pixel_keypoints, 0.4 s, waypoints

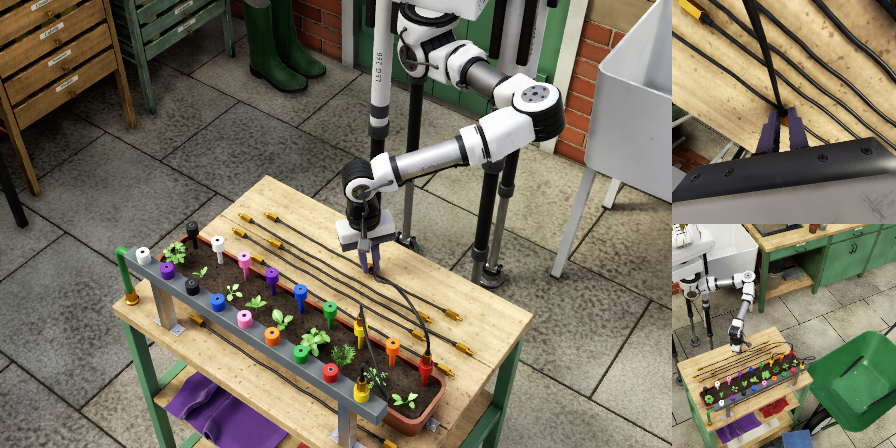R 72 85 1770, 12 75 65, -97 23 -8, 13. Base. Camera 2199, -1 -70 -72

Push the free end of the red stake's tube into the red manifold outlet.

R529430430538514420528515421
